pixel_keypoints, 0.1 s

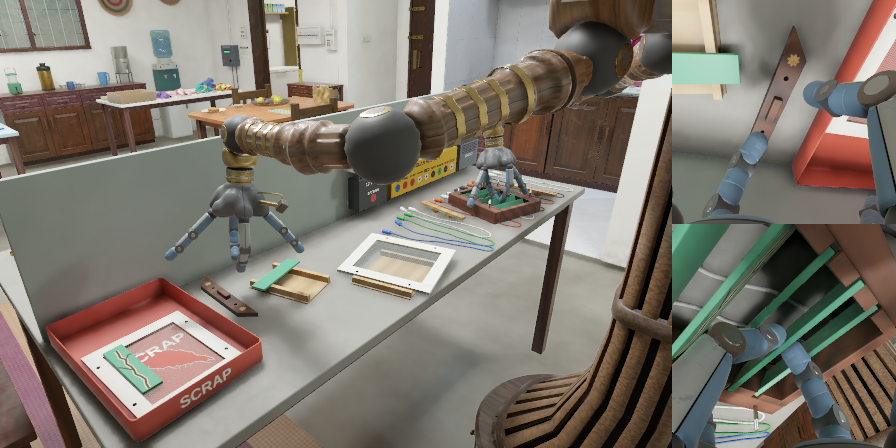R 571 -90 1571, 16 97 17, 44 8 -89, 2, tips 0 -11 179, 125 0 173, 0 11 178, -133 0 169. L -224 80 1031, -8 96 28, 36 29 -89, 54, tips 0 37 179, 146 0 158, 0 -37 179, -146 0 158. Base. Camera 1397, -3 -92 -39

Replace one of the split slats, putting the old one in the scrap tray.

R658409499658460502665460496t500500499i500500500m500502500r500500500 L417466535427546545411530538t500500500i499500500m500500501r500500500 B500500500
